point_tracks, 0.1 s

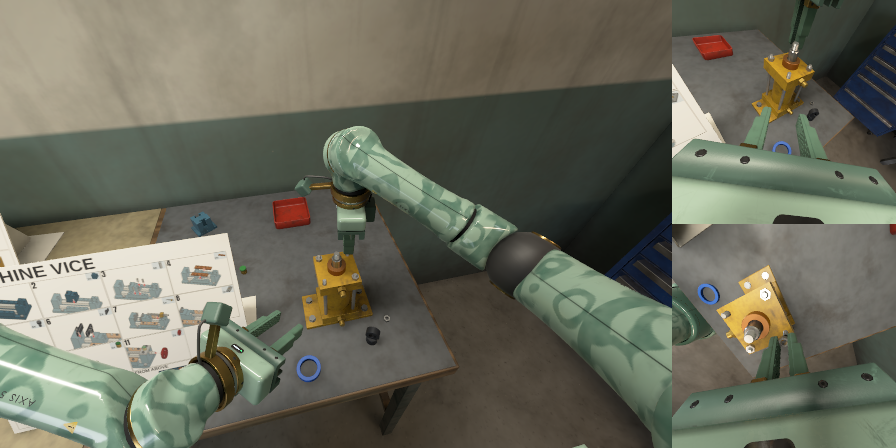R 25 43 587, 0 72 69, -1 -69 72, 12. L -85 167 472, 46 -16 87, 85 36 -39, 36. Base. Head -13 44. Camera 621, 0 -72 -69
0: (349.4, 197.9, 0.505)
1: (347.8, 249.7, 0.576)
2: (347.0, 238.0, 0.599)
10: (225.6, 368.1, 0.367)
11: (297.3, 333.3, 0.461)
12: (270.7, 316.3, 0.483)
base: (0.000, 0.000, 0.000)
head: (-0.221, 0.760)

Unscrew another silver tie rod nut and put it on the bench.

0: (356.8, 196.9, 0.488)
1: (352.2, 249.5, 0.560)
2: (354.6, 239.2, 0.580)
10: (225.6, 368.6, 0.367)
11: (297.4, 333.6, 0.460)
12: (270.7, 316.5, 0.482)
